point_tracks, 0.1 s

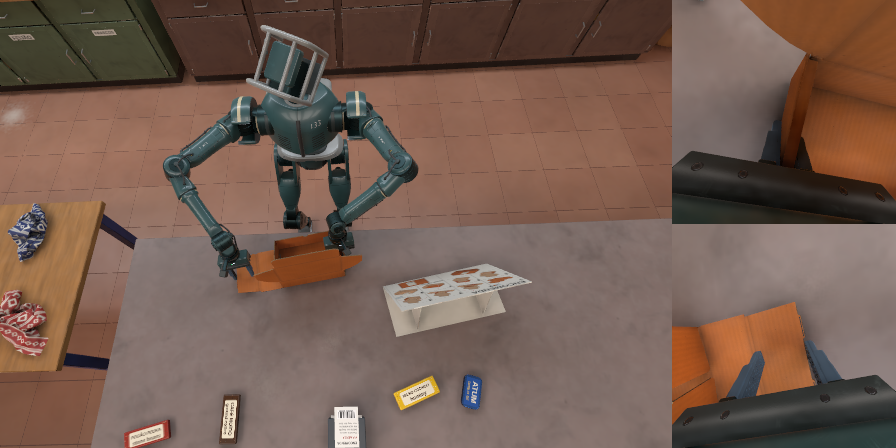R -362 199 1444, 17 66 73, -98 21 4, 57. L 20 134 1469, 10 67 74, -98 18 -4, 9. Base. Camera 1414, -4 -42 -91
0: (230.9, 255.5, 1.356)
1: (252.0, 271.8, 1.443)
2: (232.9, 275.8, 1.446)
10: (337.3, 237.5, 1.380)
11: (336.5, 257.5, 1.468)
12: (343.7, 256.1, 1.469)
base: (0.000, 0.000, 0.000)

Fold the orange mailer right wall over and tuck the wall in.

0: (234.2, 252.2, 1.333)
1: (254.4, 268.9, 1.419)
2: (238.4, 272.5, 1.423)
10: (337.1, 238.0, 1.394)
11: (337.8, 258.7, 1.478)
12: (342.6, 257.7, 1.479)
